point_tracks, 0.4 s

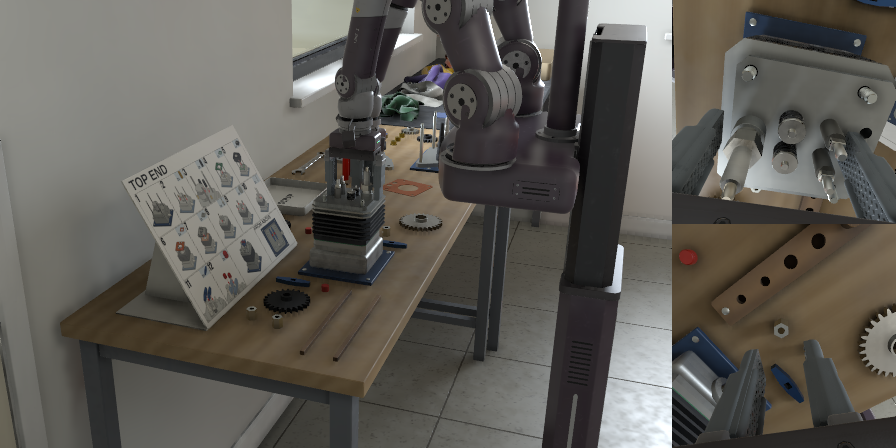R 63 -95 1814, -1 93 36, 70 -25 66, 32. L 38 -68 1624, 0 94 35, -94 -12 32, 90. Base. Camera 694, 0 -93 -36
0: (363.8, 130.4, 1.771)
1: (354.8, 184.0, 1.797)
2: (370.3, 179.1, 1.832)
10: (354.1, 132.4, 1.582)
11: (328.6, 186.8, 1.642)
12: (379.5, 192.5, 1.607)
base: (0.000, 0.000, 0.000)

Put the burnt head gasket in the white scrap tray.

0: (367.7, 106.1, 1.768)
1: (355.6, 158.0, 1.810)
2: (378.4, 157.9, 1.811)
10: (354.1, 132.4, 1.582)
11: (334.0, 187.3, 1.639)
12: (373.9, 191.8, 1.611)
